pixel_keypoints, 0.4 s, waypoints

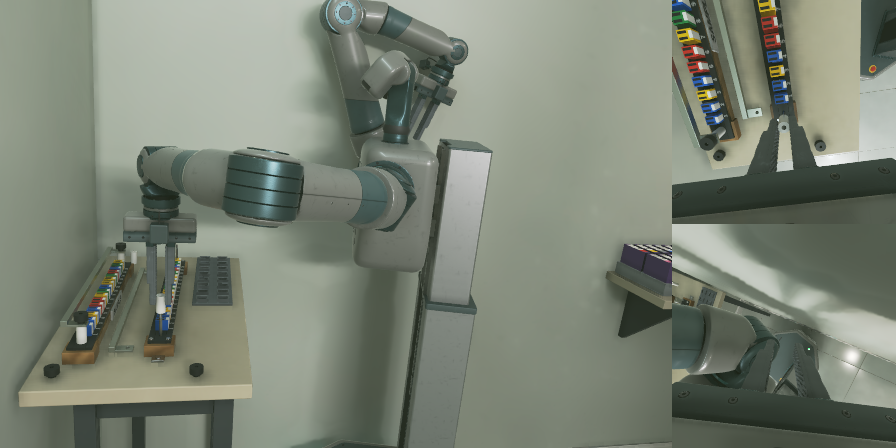R 226 -268 1628, -40 86 31, 84 21 50, 30. L -341 143 1064, -8 96 25, 98 3 22, 17. Base. Camera 545, 9 -96 -25

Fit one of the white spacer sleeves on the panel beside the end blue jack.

R593309500 L327533504331621502321621506 B500500500
